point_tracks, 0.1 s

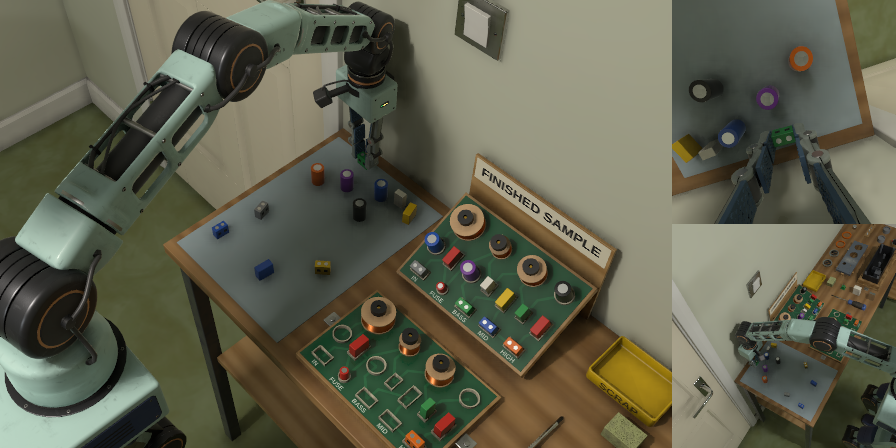R 54 -132 1496, 2 63 78, -63 -60 50, 25. Base. Camera 1131, -1 -63 -77
0: (364.9, 102.7, 1.403)
1: (372.0, 158.1, 1.485)
2: (356.3, 144.6, 1.507)
base: (0.000, 0.000, 0.000)

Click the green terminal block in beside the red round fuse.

0: (365.6, 94.4, 1.370)
1: (368.3, 147.7, 1.458)
2: (361.1, 141.6, 1.468)
